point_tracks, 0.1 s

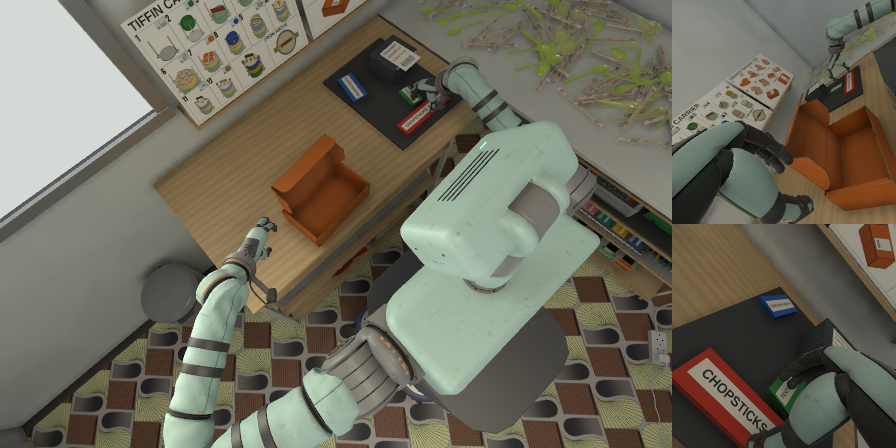R 277 -385 1118, 9 36 93, -67 -67 32, 60, tips 13 3 105, 18 75 105, 4 76 105. L -152 36 809, 15 1 99, -15 99 2, 36, tips 13 -15 104, 18 -63 106, 4 -63 105. Base. Camera 1764, -9 -35 -93
0: (427.8, 73.8, 1.006)
1: (431.5, 109.2, 1.105)
2: (412.6, 95.2, 1.130)
3: (0.013, 0.003, 0.105)
4: (0.018, 0.075, 0.105)
5: (0.004, 0.076, 0.105)
10: (248.7, 240.7, 0.691)
11: (267.3, 250.4, 0.810)
12: (270.9, 226.5, 0.809)
13: (0.013, -0.015, 0.104)
14: (0.018, -0.063, 0.106)
15: (0.004, -0.063, 0.105)
base: (0.000, 0.000, 0.000)

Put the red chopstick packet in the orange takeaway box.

0: (429.2, 74.4, 1.013)
1: (432.8, 109.4, 1.112)
2: (414.1, 95.5, 1.138)
3: (0.013, 0.003, 0.104)
10: (248.7, 240.6, 0.691)
11: (267.4, 250.4, 0.810)
12: (271.1, 226.5, 0.809)
13: (0.014, -0.014, 0.104)
14: (0.018, -0.064, 0.105)
